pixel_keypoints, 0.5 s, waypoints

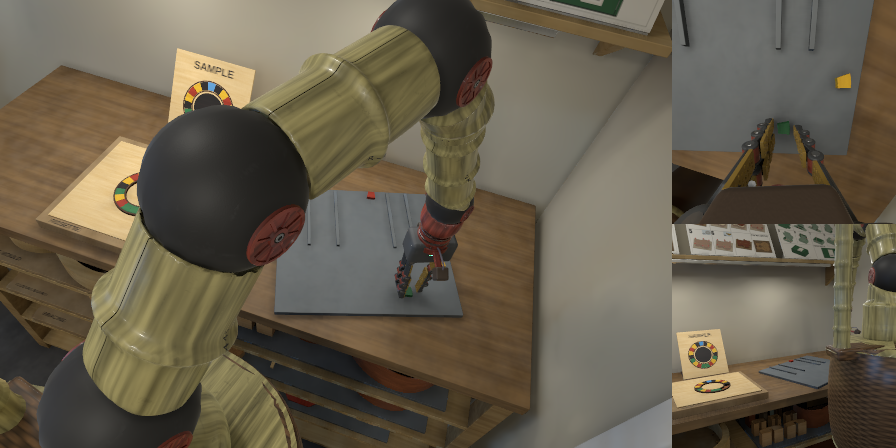R 166 134 1011, -12 63 77, 99 -2 16, 31. Base. Camera 1768, 11 -63 -76

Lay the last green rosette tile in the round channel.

R585547511560593510582592510 B500500500
